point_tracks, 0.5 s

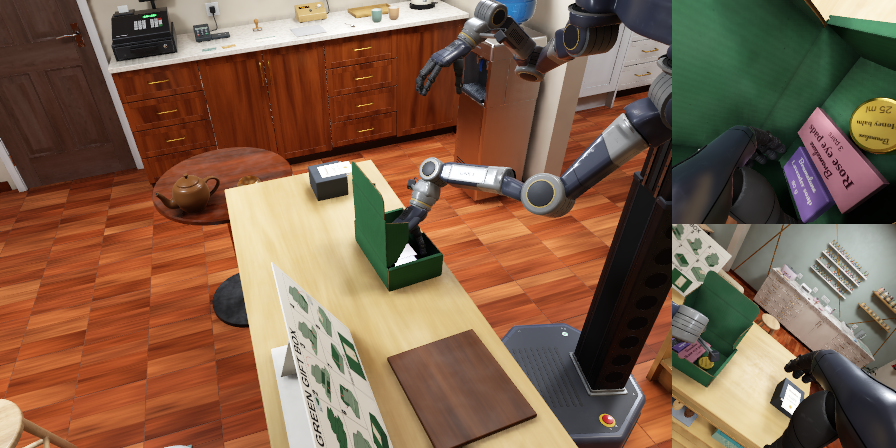R 302 -381 1386, -9 83 55, -93 12 -34, 96, tips 15 -12 123, 21 106 124, 4 106 125, -12 107 122, -28 104 102. L 189 87 1313, 19 95 26, 94 -25 23, 87, tips 15 4 124, 21 -97 125, 4 -98 126, -13 -99 121, -27 -96 107. Base. Camera 914, -7 -80 -60
0: (450.0, 46.4, 1.320)
1: (457.9, 89.2, 1.405)
2: (422.9, 90.1, 1.366)
3: (0.015, -0.012, 0.123)
4: (0.021, 0.106, 0.124)
5: (0.004, 0.106, 0.125)
6: (-0.012, 0.107, 0.122)
7: (-0.028, 0.104, 0.102)
10: (397.9, 212.9, 1.281)
11: (422.5, 249.8, 1.325)
12: (386.8, 260.3, 1.300)
13: (0.015, 0.004, 0.124)
14: (0.021, -0.097, 0.125)
15: (0.004, -0.098, 0.126)
16: (-0.013, -0.099, 0.121)
17: (-0.027, -0.096, 0.107)
base: (0.000, 0.000, 0.000)

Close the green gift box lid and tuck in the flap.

0: (450.1, 46.4, 1.320)
1: (457.8, 89.2, 1.405)
2: (423.0, 90.1, 1.366)
5: (0.004, 0.107, 0.125)
6: (-0.012, 0.107, 0.121)
7: (-0.028, 0.104, 0.103)
10: (398.2, 189.8, 1.270)
11: (423.1, 227.8, 1.313)
12: (387.1, 238.1, 1.289)
13: (0.015, 0.005, 0.124)
14: (0.021, -0.098, 0.125)
15: (0.004, -0.098, 0.125)
16: (-0.013, -0.099, 0.122)
17: (-0.028, -0.099, 0.105)
